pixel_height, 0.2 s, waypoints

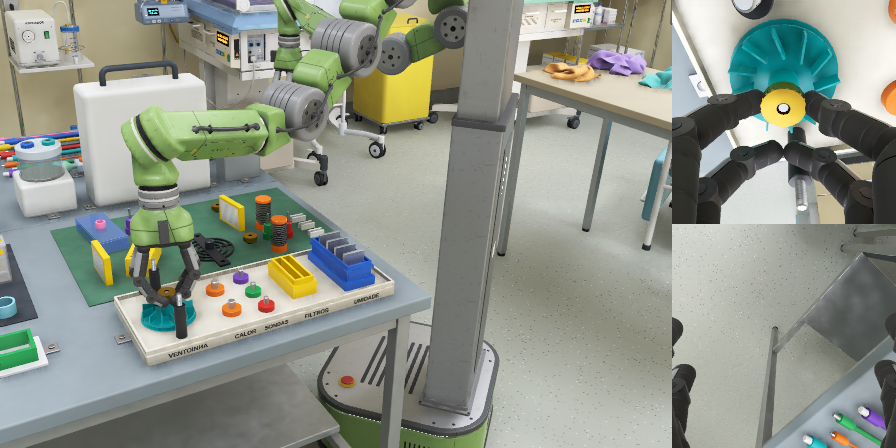R -114 533 1917, 0 100 0, -33 0 -94, 126, tips 18 -74 147, 18 74 147, -18 74 147, -18 -74 147. L -246 585 954, 4 99 -13, 95 0 30, 20, tips 19 17 147, 18 -19 147, -18 -8 143, -18 8 143. Base. Camera 650, 1 43 90, 100 -3 0

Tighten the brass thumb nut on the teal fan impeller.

R288100117500500500500 L162295066499555500484t500472485i500540477m500526483r500474483 B500500500
